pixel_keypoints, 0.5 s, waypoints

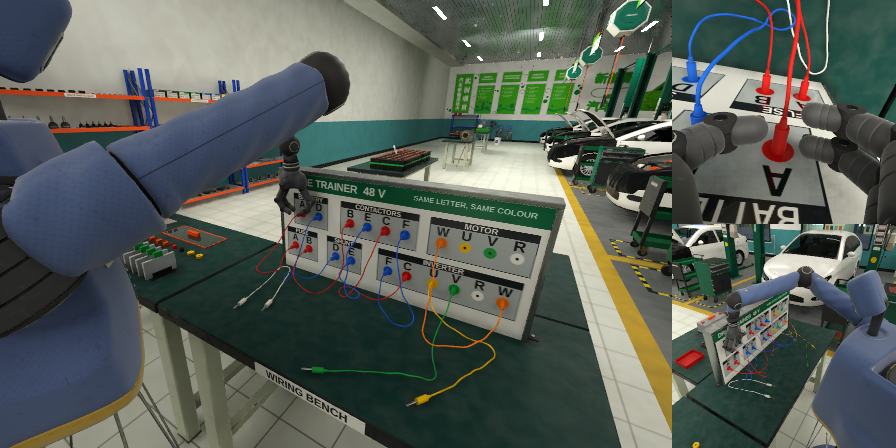R -156 -43 1190, 4 89 45, -91 -16 39, 26, tips 0 -25 159, 15 23 160, -15 24 160. Base. Camera 642, 1 -94 -34

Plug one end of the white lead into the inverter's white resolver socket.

R445431422451477436442477418t500500500i500499500m500499500 B500500500
